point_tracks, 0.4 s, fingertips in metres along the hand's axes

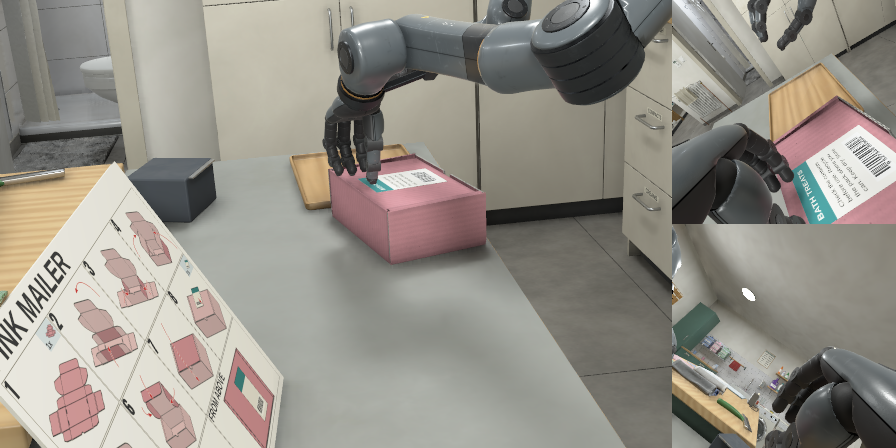R 68 -248 1628, -75 67 0, -61 -68 -41, 17, tips 17 30 124, 25 64 124, 6 64 124, -14 64 120. L 42 -82 1455, 11 92 38, 36 32 -88, 35, tips 16 -21 124, 26 -72 124, 6 -73 125, -15 -72 121. Base. Camera 1321, -7 -94 -35
0: (431.0, 22.7, 1.628)
1: (383.0, 79.9, 1.636)
2: (369.6, 63.0, 1.620)
3 thumb: (0.017, 0.030, 0.124)
4 index: (0.025, 0.064, 0.124)
5 middle: (0.006, 0.064, 0.124)
6 ring: (-0.014, 0.064, 0.120)
10: (355.8, 87.2, 1.410)
11: (371.3, 172.0, 1.432)
12: (357.0, 162.0, 1.479)
13 thumb: (0.016, -0.021, 0.124)
14 index: (0.026, -0.072, 0.124)
15 middle: (0.006, -0.073, 0.125)
16 ring: (-0.015, -0.072, 0.121)
base: (0.000, 0.000, 0.000)

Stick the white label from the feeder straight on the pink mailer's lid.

0: (430.6, 20.8, 1.627)
1: (387.9, 84.8, 1.641)
2: (363.7, 54.2, 1.613)
3 thumb: (0.017, 0.012, 0.124)
4 index: (0.027, 0.081, 0.124)
5 middle: (0.006, 0.080, 0.124)
6 ring: (-0.015, 0.080, 0.121)
10: (354.2, 73.9, 1.399)
11: (373.8, 162.2, 1.408)
12: (351.9, 147.5, 1.480)
13 thumb: (0.016, -0.005, 0.124)
14 index: (0.027, -0.089, 0.125)
15 middle: (0.006, -0.089, 0.125)
16 ring: (-0.016, -0.087, 0.121)
base: (0.000, 0.000, -0.001)
